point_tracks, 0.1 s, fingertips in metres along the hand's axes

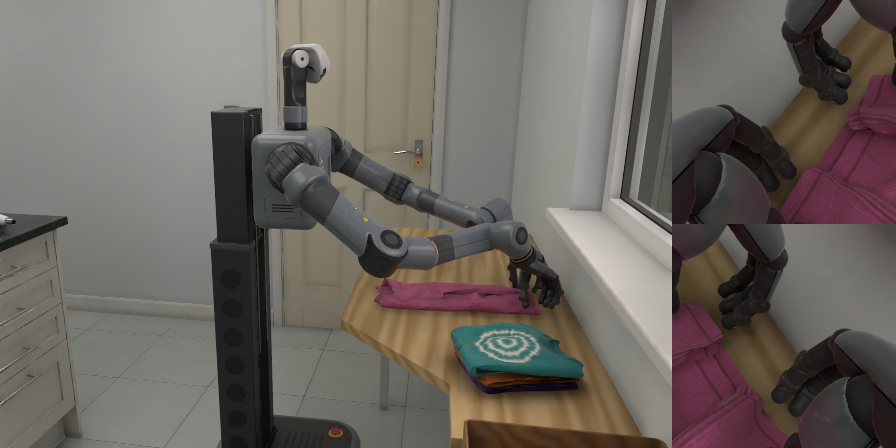R 522 203 1502, 0 97 26, 95 -9 30, 37, tips 16 20 124, 26 74 125, 6 74 125, -15 74 121. L 537 173 1622, -1 97 25, -86 -13 50, 37, tips 17 -20 124, 26 -74 125, 6 -74 125, -15 -74 121. Base. Camera 614, 0 -97 -26
0: (537.9, 256.9, 1.470)
1: (524.5, 301.8, 1.493)
2: (543.1, 299.0, 1.510)
3 thumb: (0.016, 0.020, 0.124)
4 index: (0.026, 0.074, 0.125)
5 middle: (0.006, 0.074, 0.125)
6 ring: (-0.015, 0.074, 0.121)
10: (528.5, 243.3, 1.592)
11: (514.3, 282.0, 1.636)
12: (535.0, 285.8, 1.608)
13 thumb: (0.017, -0.020, 0.124)
14 index: (0.026, -0.074, 0.125)
15 middle: (0.006, -0.074, 0.125)
16 ring: (-0.015, -0.074, 0.121)
base: (0.000, 0.000, 0.000)

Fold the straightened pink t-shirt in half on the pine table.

0: (537.7, 258.3, 1.471)
1: (524.5, 303.1, 1.494)
2: (542.9, 300.3, 1.511)
3 thumb: (0.017, 0.020, 0.124)
10: (528.3, 244.5, 1.593)
11: (514.2, 283.3, 1.637)
12: (535.0, 287.0, 1.608)
